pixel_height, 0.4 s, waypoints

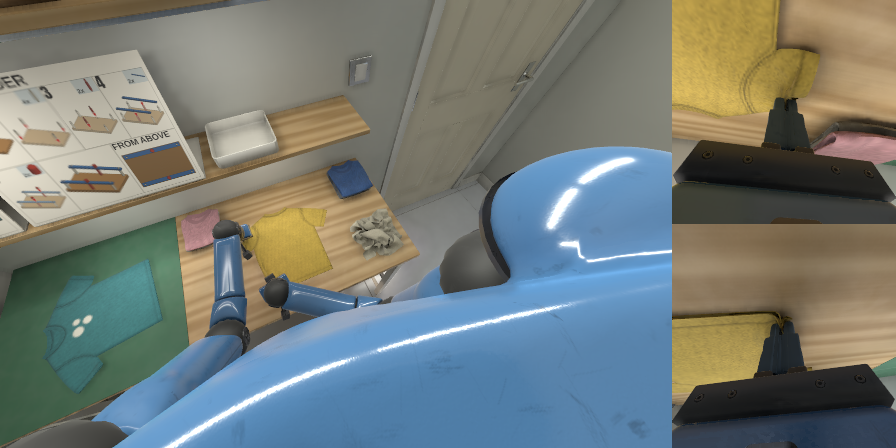R -228 834 214, -30 89 33, -81 -5 -59, 3. L -377 823 405, -17 91 37, -91 0 -41, 3. Base. Camera 855, 0 87 49, 100 0 0

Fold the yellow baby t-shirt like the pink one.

R275282032494500512501 L248229066500500499501 B500500500
